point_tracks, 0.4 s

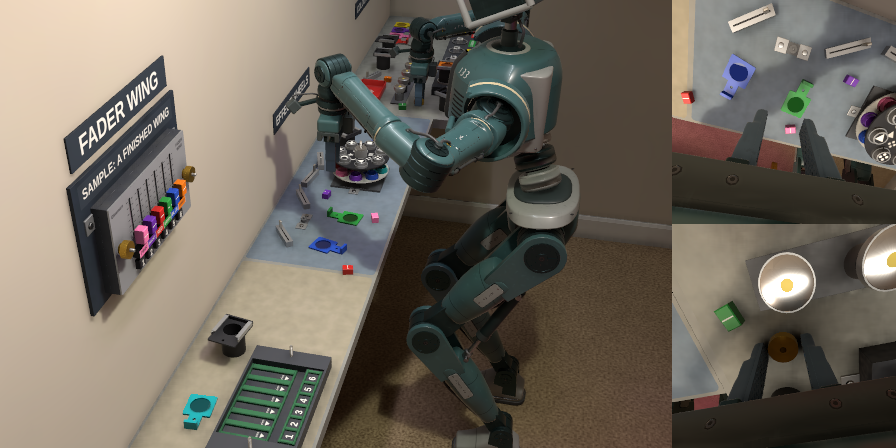R 245 -366 2504, 1 85 52, 23 -51 83, 36. L -7 -137 1857, 0 85 53, 18 -52 83, 36. Base. Camera 1885, 0 -85 -53
0: (420.5, 59.0, 2.441)
1: (417.1, 101.8, 2.480)
2: (420.0, 94.3, 2.527)
10: (331.9, 109.3, 1.794)
11: (334.3, 154.3, 1.880)
12: (329.5, 166.0, 1.834)
base: (0.000, 0.000, 0.000)

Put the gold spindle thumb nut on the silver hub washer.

0: (420.5, 59.1, 2.441)
1: (417.5, 100.7, 2.487)
2: (419.6, 95.5, 2.520)
10: (331.9, 109.3, 1.794)
11: (334.3, 154.3, 1.881)
12: (329.5, 166.0, 1.834)
